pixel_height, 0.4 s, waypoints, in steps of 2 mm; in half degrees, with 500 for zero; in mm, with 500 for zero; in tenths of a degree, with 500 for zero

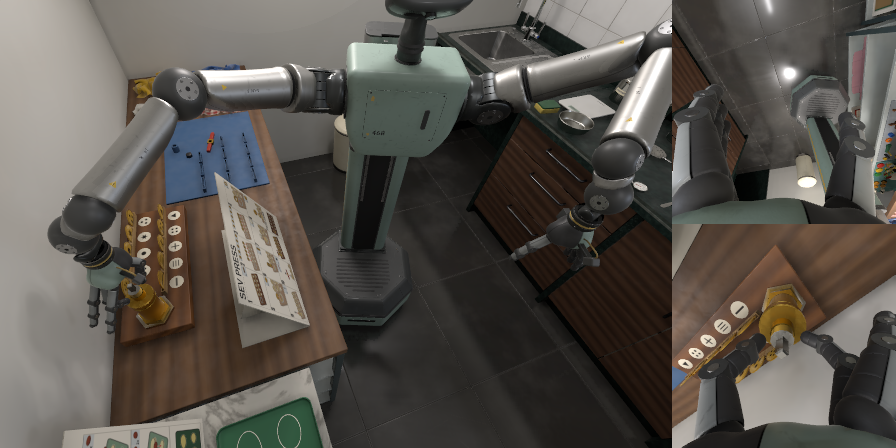R -464 744 358, 1 100 0, -30 0 -95, 40, tips 0 -31 145, 23 97 134, 0 27 146, -23 97 134. L 563 691 445, 0 100 0, -100 0 2, 126, tips 0 76 145, 23 -74 147, 0 -74 147, -23 -74 147. Base. Camera 1706, 3 79 61, 100 -4 0

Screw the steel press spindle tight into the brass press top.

R132289480500484500499t500501500i500506495m500501500r500506495 L543256507500500500500 B500500500
